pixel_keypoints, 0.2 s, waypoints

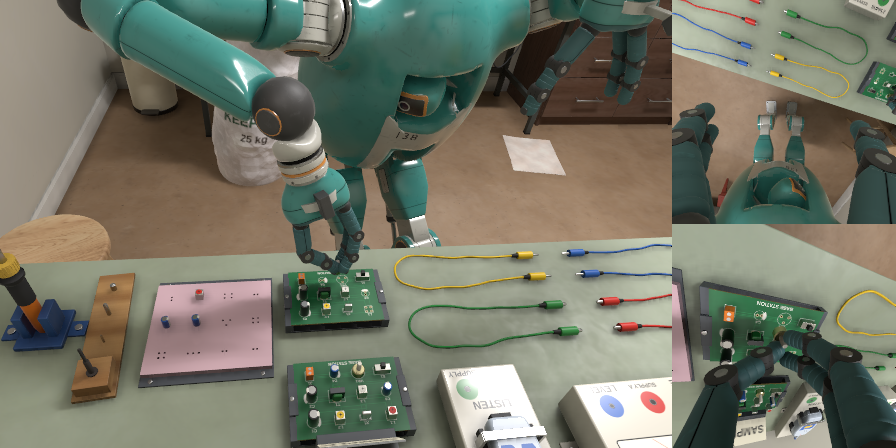R 2 54 647, 27 79 55, 87 -44 21, 0, tips 0 -8 146, 12 8 147, -12 2 146. L 310 -163 578, -7 73 68, -93 21 -32, 126, tips 0 75 145, 12 -74 147, -12 -74 147. Camera 547, 7 -73 -68

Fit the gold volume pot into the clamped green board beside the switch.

R483462526501566524513557524t500506498i500494498m500498499 L785159500
